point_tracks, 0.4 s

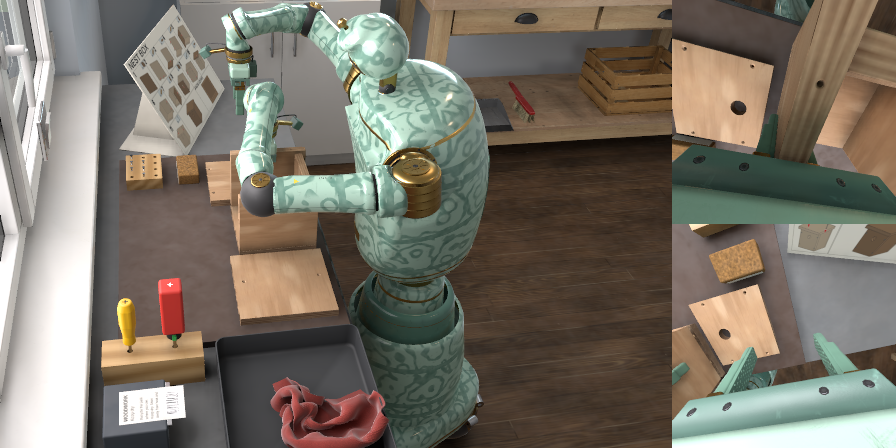R -255 -319 2128, -7 81 58, -17 -58 79, 80. L -179 -116 1977, -7 80 59, 22 59 -78, 18. Base. Camera 1215, 6 -80 -59
0: (237.8, 58.6, 2.059)
1: (239.2, 110.2, 2.088)
2: (236.1, 92.5, 2.168)
10: (262.2, 132.6, 1.906)
11: (262.6, 179.7, 1.962)
12: (260.3, 171.2, 1.992)
base: (0.000, 0.000, 0.000)

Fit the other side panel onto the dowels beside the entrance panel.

0: (237.4, 58.5, 2.059)
1: (238.8, 110.1, 2.088)
2: (235.7, 92.5, 2.168)
10: (257.9, 137.7, 1.911)
11: (262.3, 182.0, 1.976)
12: (261.0, 177.3, 1.992)
